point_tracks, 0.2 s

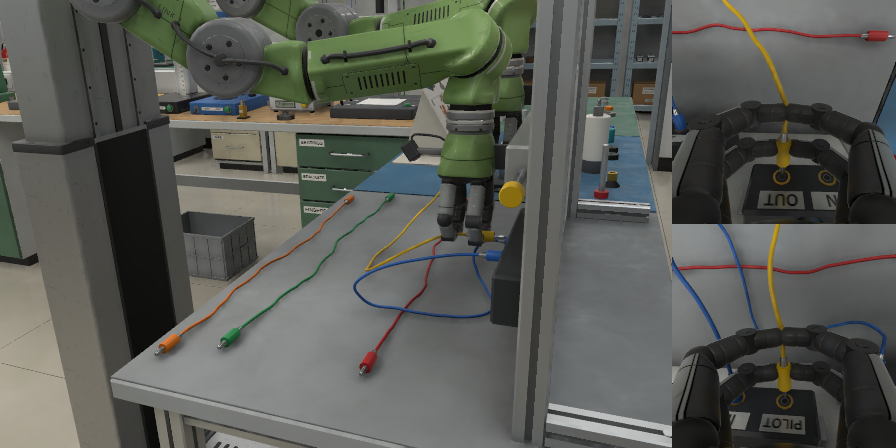R 175 26 829, 2 97 25, 39 -24 89, 0, tips 18 -6 129, 18 4 129, -18 11 129, -18 -12 128. L 282 -102 1058, 5 94 33, 38 -33 87, 0, tips 18 6 129, 18 -4 128, -18 -11 128, -18 11 128. Base. Camera 395, -5 -94 -33
0: (468.0, 153.4, 0.798)
1: (463.3, 244.2, 0.820)
2: (466.3, 240.2, 0.838)
3: (0.018, -0.006, 0.129)
4: (0.018, 0.004, 0.129)
5: (-0.018, 0.011, 0.129)
6: (-0.018, -0.012, 0.128)
10: (502.3, 92.6, 1.017)
11: (500.1, 162.0, 1.066)
12: (498.4, 164.8, 1.049)
13: (0.018, 0.006, 0.129)
14: (0.018, -0.004, 0.128)
15: (-0.018, -0.011, 0.128)
16: (-0.018, 0.011, 0.128)
base: (0.000, 0.000, 0.000)

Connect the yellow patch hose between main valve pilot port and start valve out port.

0: (470.8, 154.8, 0.797)
1: (465.3, 245.7, 0.819)
2: (468.3, 241.7, 0.837)
3: (0.018, 0.010, 0.116)
4: (0.018, -0.022, 0.108)
5: (-0.018, -0.015, 0.109)
6: (-0.018, 0.015, 0.110)
10: (504.4, 93.5, 1.016)
11: (501.6, 162.9, 1.065)
12: (500.0, 165.7, 1.048)
13: (0.018, -0.010, 0.116)
14: (0.018, 0.021, 0.107)
15: (-0.018, 0.014, 0.109)
16: (-0.018, -0.015, 0.110)
